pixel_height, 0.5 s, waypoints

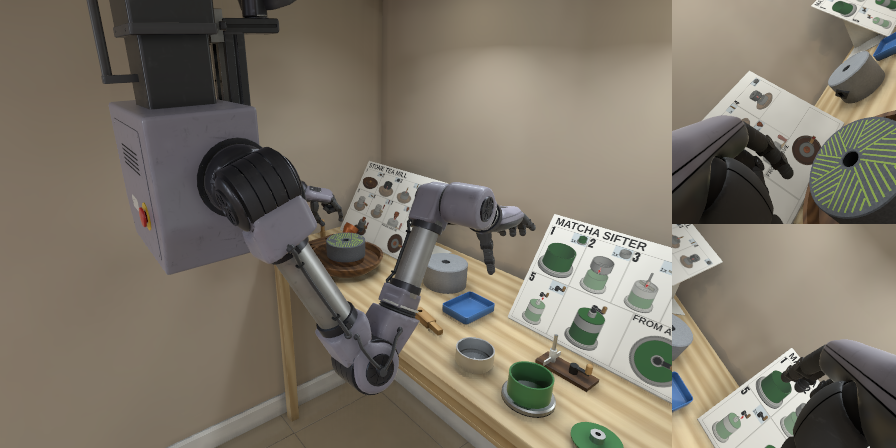R 332 400 856, 35 92 19, 52 -36 77, 96, tips 15 -12 123, 26 105 124, 5 106 125, -16 106 122, -40 102 103. L -32 543 1432, 32 93 16, -95 32 -1, 31, tips 15 -15 124, 23 -78 126, 5 -44 74, -11 -40 66, -27 -37 59. Base. Camera 688, -1 36 93, 100 3 0

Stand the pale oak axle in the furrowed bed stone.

R499248287500500500500t500500500i500500500m500500500r500500500l500500500 L323208137523491528490t500495500i499507499m500500500r500500500l500500500
